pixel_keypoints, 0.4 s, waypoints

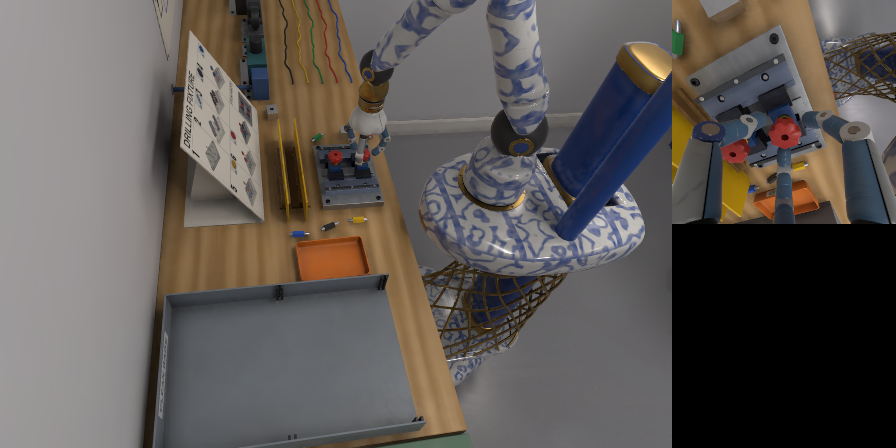R 70 -185 1188, -7 60 79, 69 60 -40, 47, tips 0 -32 146, 27 16 146, -27 16 147. Base. Camera 910, 7 -60 -79

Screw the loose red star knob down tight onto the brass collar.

R532338500520385497532400503t500511500i491495500m510494500
